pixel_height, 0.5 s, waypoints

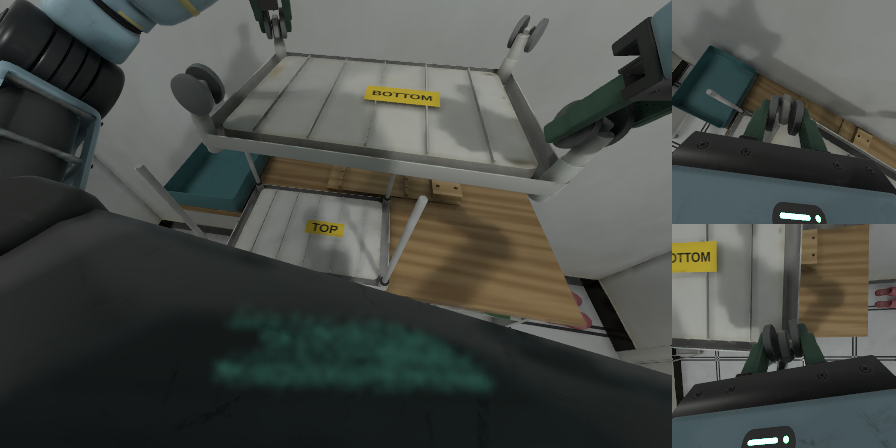R 259 133 219, -1 89 46, 100 0 2, 38. L -119 127 576, -7 78 62, 99 0 12, 38. Base. Head 17 54. Camera 606, 0 81 58, 100 0 0

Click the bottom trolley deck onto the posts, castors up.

R583127474500499500490 L274021480500500500462 B483568526 E500500
